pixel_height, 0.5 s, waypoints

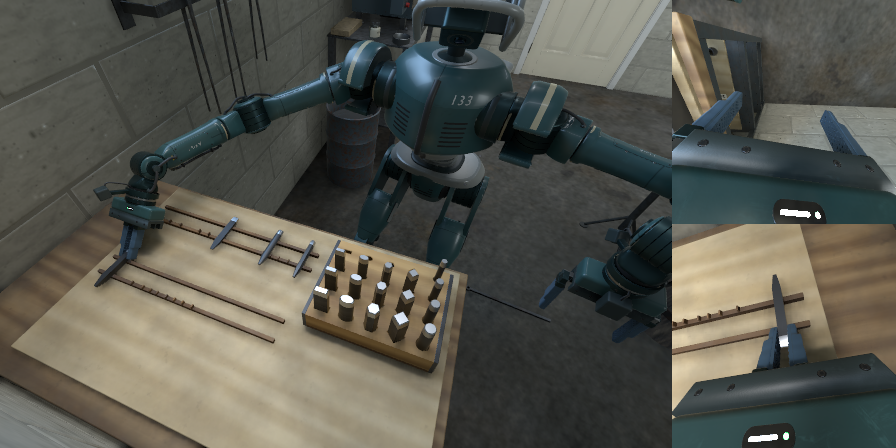R -477 631 477, -26 71 -66, -93 0 36, 12. L 447 550 279, 0 100 0, 85 0 -53, 110. Base. Camera 664, 1 74 67, 100 -1 0

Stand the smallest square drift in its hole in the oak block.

R123245058500499501488 L580317114 B500500500
